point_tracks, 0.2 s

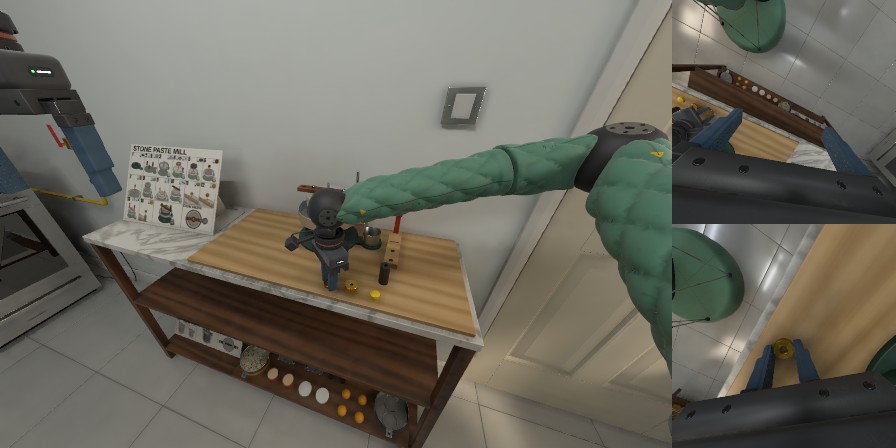R -17 147 577, -1 86 51, -45 -46 77, 27. L -323 -48 260, 0 86 51, -100 -3 5, 110. Camera 446, 0 -86 -51
0: (328.0, 242.1, 0.516)
1: (332.3, 286.3, 0.559)
2: (324.5, 274.4, 0.595)
10: (-28.8, 52.7, 0.199)
11: (5.1, 180.5, 0.263)
12: (109.6, 183.1, 0.256)

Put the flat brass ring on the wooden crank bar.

0: (328.0, 239.1, 0.513)
1: (330.1, 280.3, 0.567)
2: (326.7, 275.2, 0.582)
10: (-29.1, 52.7, 0.198)
11: (5.0, 180.6, 0.263)
12: (109.5, 183.3, 0.256)
